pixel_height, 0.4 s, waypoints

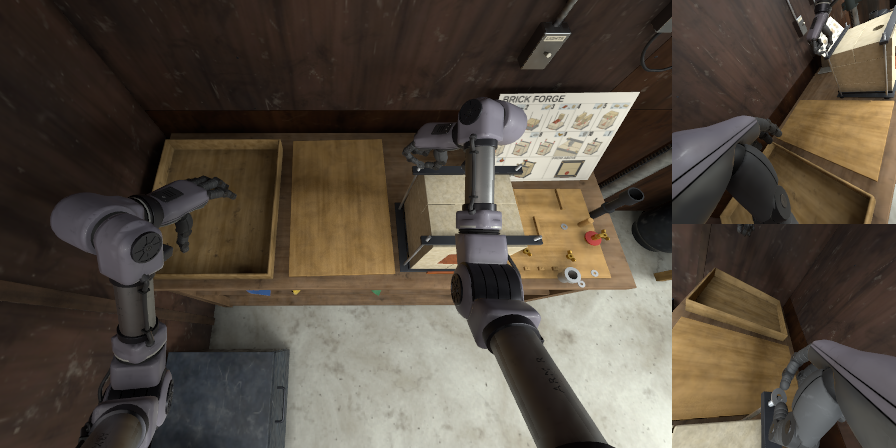R 218 647 424, 0 100 0, -87 0 50, 8, tips 16 28 109, 22 59 109, 5 45 65, -12 42 57, -28 40 52. L -271 573 234, 0 100 0, -50 0 -87, 96, tips 15 25 117, 27 -118 116, 5 -119 117, -17 -119 114, -42 -113 95. Base. Head 0 68. Camera 934, 0 93 37, 100 0 0

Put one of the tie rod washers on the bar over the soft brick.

R418164281500500500492t501505498i500496498m500500500r500500500l500500500 L207220361t500500500i500499499m500499501r500500500l500498499
